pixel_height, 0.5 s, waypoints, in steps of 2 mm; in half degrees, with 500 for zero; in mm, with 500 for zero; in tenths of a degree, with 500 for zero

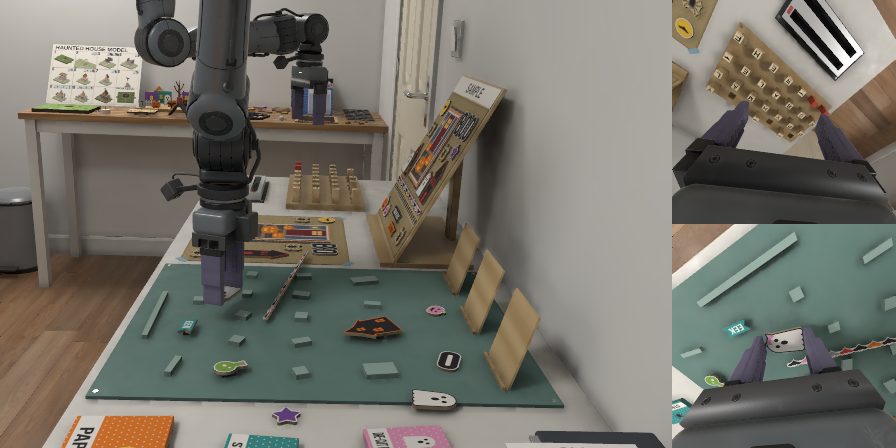R -145 367 889, 0 100 0, 27 0 96, 53. L -60 222 1648, 0 100 0, -53 0 85, 94. Base. Camera 1214, 1 29 96, 100 -4 0

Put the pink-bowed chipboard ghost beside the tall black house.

R234263427500446500495 L307116496 B500500500
